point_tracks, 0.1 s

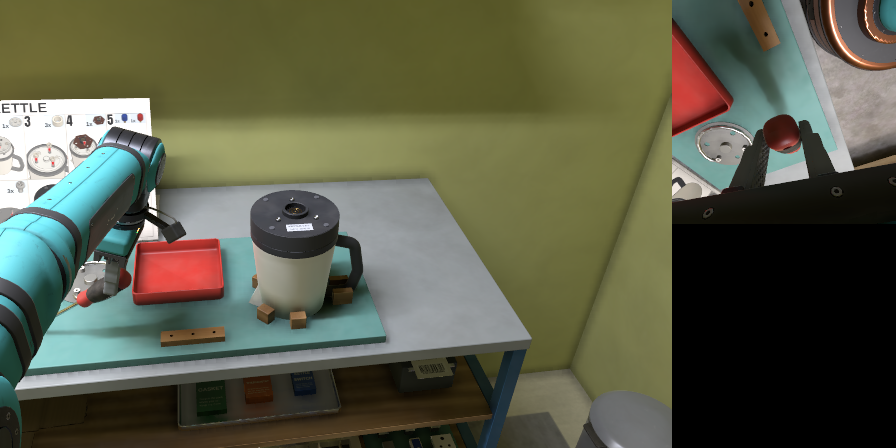R -357 90 1044, -28 81 52, -1 54 -84, 32. Base. Camera 811, 7 -84 -54
0: (121.9, 218.2, 0.981)
1: (118.9, 268.7, 1.066)
2: (109.1, 288.6, 1.022)
base: (0.000, 0.000, 0.000)

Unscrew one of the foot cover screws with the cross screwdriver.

0: (97.8, 200.4, 0.965)
1: (110.3, 257.2, 1.047)
2: (101.8, 273.2, 1.011)
